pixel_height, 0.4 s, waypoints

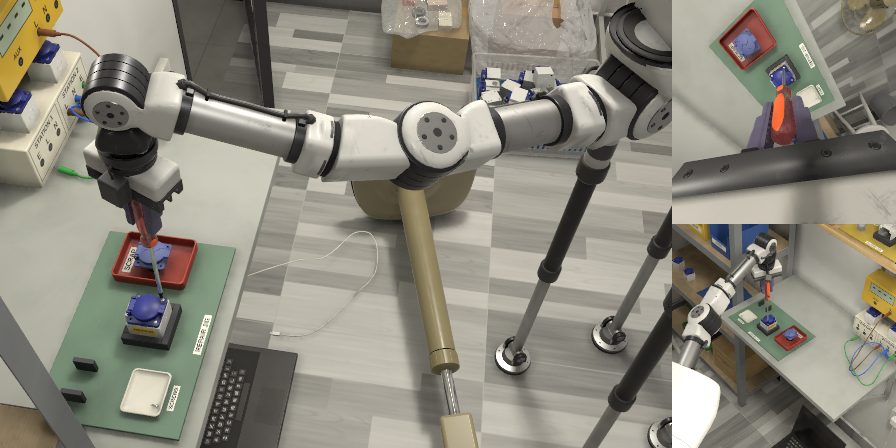R -250 804 630, -6 100 0, 86 5 -51, 22. Base. Camera 1066, 0 79 61, 100 0 0

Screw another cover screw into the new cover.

R145218262506400500478 B500500500
